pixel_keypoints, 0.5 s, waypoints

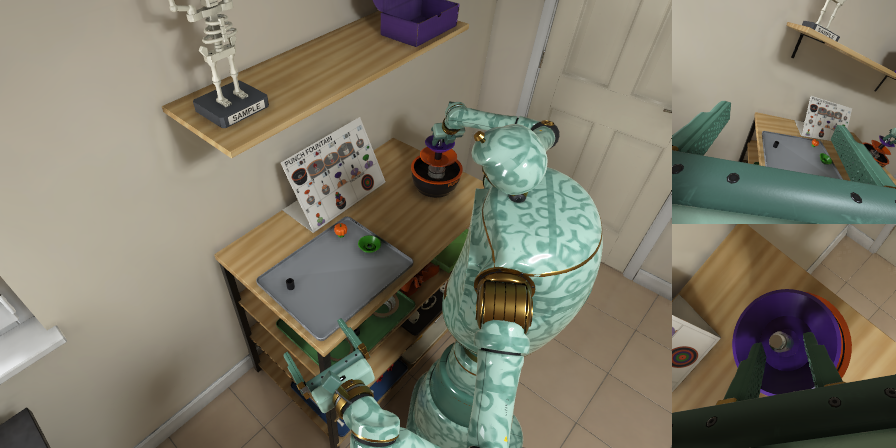R 410 -321 1824, -6 27 96, 99 -12 10, 42. L -38 229 902, -48 -54 69, 85 -49 21, 110. Base. Camera 1289, -4 -72 -70

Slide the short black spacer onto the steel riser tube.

R604364463585387464601384466 L511748500 B500500500
